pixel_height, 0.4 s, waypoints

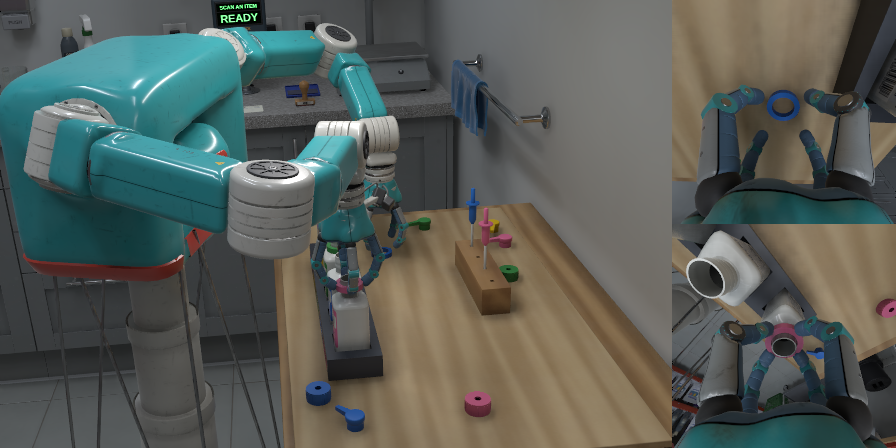R -7 573 1164, 1 100 0, 16 0 -99, 35, tips 0 -24 122, 24 0 122, 0 24 122, -24 0 122. L 57 681 1567, 0 100 -1, -60 -1 -80, 60, tips 0 37 123, 37 0 123, 0 -37 123, -37 0 123. Base. Camera 730, -2 38 92, 100 5 0

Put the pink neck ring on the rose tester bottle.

R349287144500500500504t500497500i502500500m500503500r498500500 L380248026500500500484t500490500i489500500m500510500r511500500 B500500500
